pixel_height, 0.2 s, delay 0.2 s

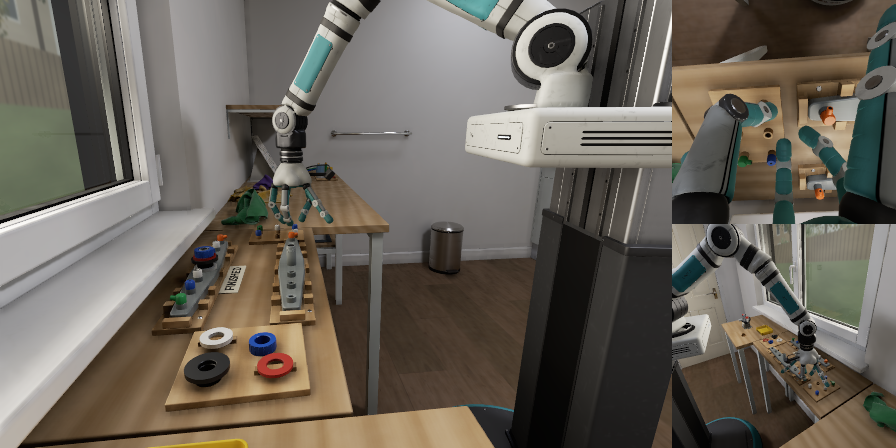R -114 229 932, 0 100 0, -78 0 -63, 33, tips 0 -25 146, 110 -36 131, 15 20 146, -14 20 146, -105 -34 136. Base. Camera 300, 0 25 97, 100 0 0

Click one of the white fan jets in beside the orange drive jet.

R294219060500545501501t500500500i503499497m500501500r499501500l496499496 B500500500
